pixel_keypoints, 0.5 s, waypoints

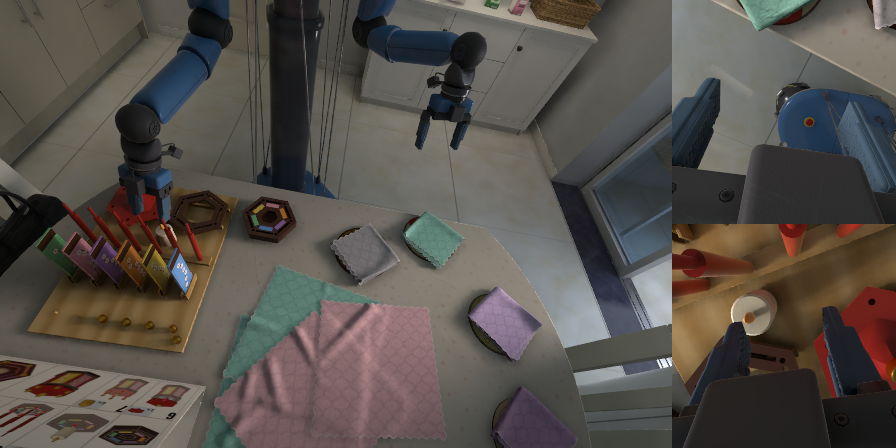R -444 -27 765, -23 78 59, -95 -30 3, 58. L 271 -215 853, -10 76 64, -98 4 -21, 94. Base. Camera 768, 15 -57 -81

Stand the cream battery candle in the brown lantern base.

R317418494339490496308477494 L615311500 B500500500
